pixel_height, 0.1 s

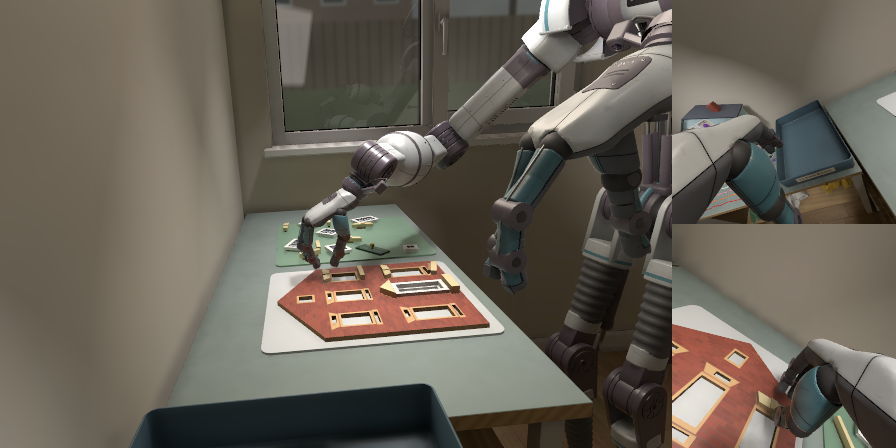R -43 360 1008, -4 100 0, -99 -4 -10, 22, tips 21 37 153, 30 79 154, 6 79 154. L 200 136 376, 0 100 0, 95 0 30, 119, tips 21 13 152, 30 -130 154, 6 -130 154. Base. Camera 418, -1 26 96, 100 5 0

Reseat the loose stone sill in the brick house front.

R324254070500500500499t500500500i500499500m500500500 L572250282 B500500500
